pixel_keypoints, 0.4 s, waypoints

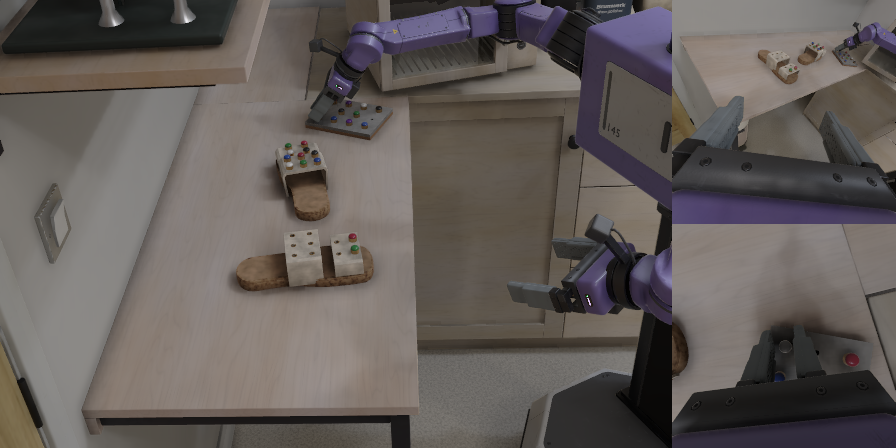R -44 -260 2016, -53 64 56, 12 -60 79, 26. L 275 61 1177, -61 -5 79, 68 -54 49, 94. Camera 1024, -7 -80 -59

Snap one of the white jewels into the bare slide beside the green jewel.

R508268498479329503480323493 L778580500
